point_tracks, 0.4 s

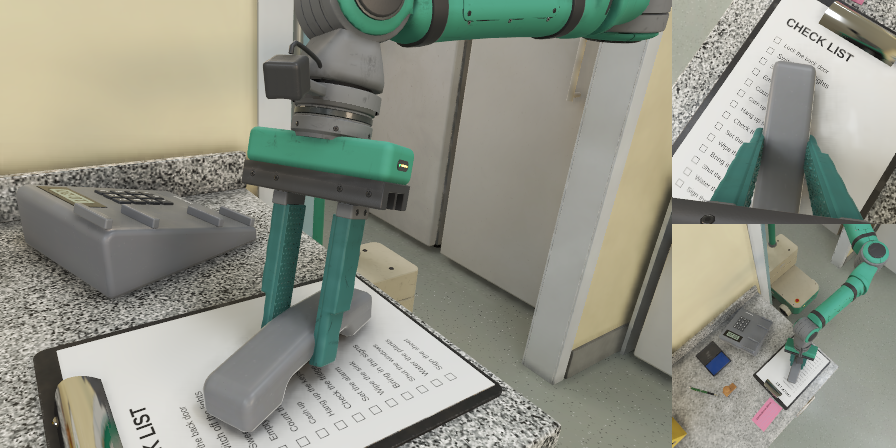R -31 94 423, -16 98 10, -85 -19 50, 39. Camera 283, 6 -92 -39
0: (320.4, 193.4, 0.411)
1: (328.1, 349.2, 0.408)
2: (269.0, 327.6, 0.437)

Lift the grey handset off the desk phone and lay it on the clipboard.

0: (318.9, 198.5, 0.415)
1: (306.0, 345.5, 0.421)
2: (286.3, 338.3, 0.431)
